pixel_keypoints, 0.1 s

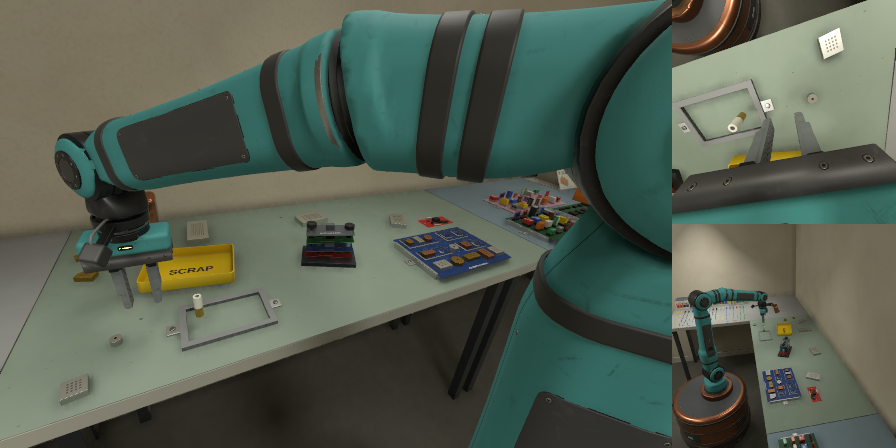R -318 119 498, -7 89 44, -91 13 -40, 30. Base. Camera 436, 8 -90 -44

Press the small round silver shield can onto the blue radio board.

R255555495294640495258652494 B500500500
